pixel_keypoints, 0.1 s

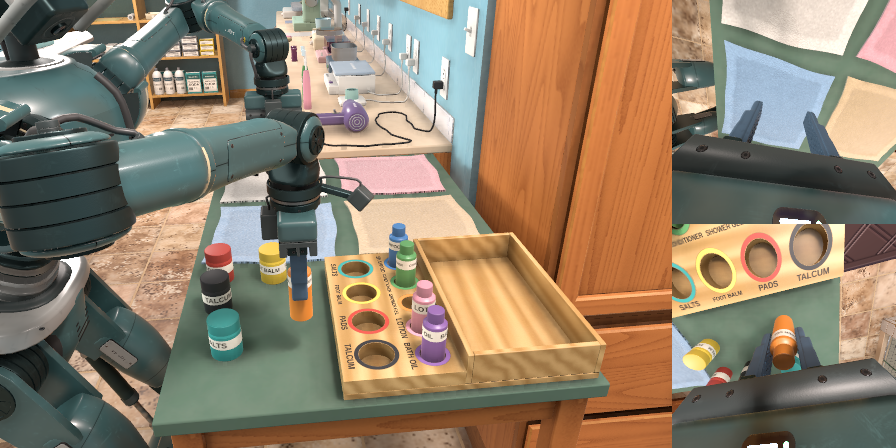R -50 81 742, 1 89 45, 10 45 -89, 31. L -122 -153 1126, 2 89 45, 99 -7 8, 58. Base. Camera 522, -2 -89 -45

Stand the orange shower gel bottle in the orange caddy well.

R492455531492558526495584533 L436303500459388500422391500 B500500500
